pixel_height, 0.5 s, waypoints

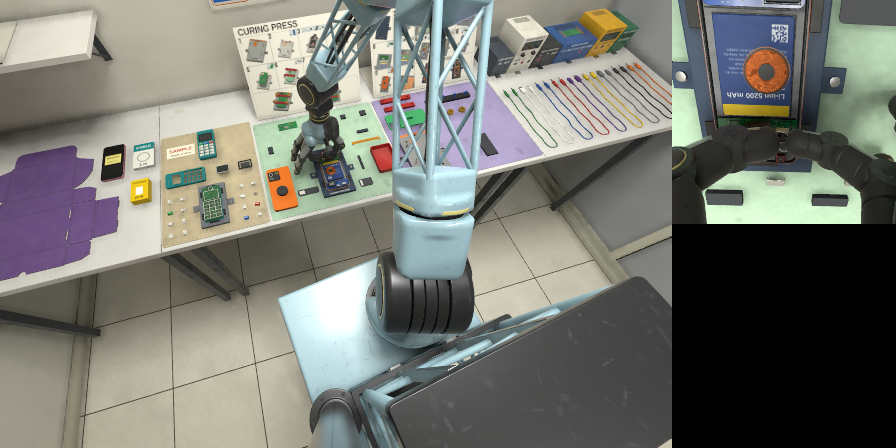R -47 795 668, 0 100 -1, -97 0 -26, 3, tips 0 -16 158, 30 95 176, 0 11 161, -30 95 176. Base. Camera 831, 0 89 46, 100 0 0

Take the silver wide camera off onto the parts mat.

R337146041501586502497t500503497i500506497m500495497r500507497 B500500500
